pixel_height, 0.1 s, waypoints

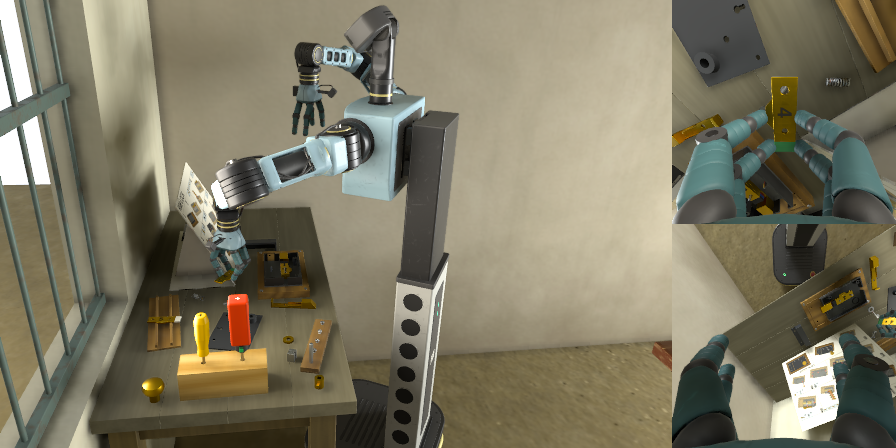R -76 407 1687, 0 100 0, -38 0 -92, 112, tips 19 -66 131, 19 66 131, -19 66 131, -19 -66 131. L -279 739 1333, -1 100 0, -90 0 43, 25, tips 19 18 131, 19 -24 131, -19 -16 131, -19 18 131. Base. Camera 830, 1 40 92, 100 -2 0

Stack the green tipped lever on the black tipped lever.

R308126423500500500500 L249263091500475500486t500486495i500522492m500519491r500479491 B500500500
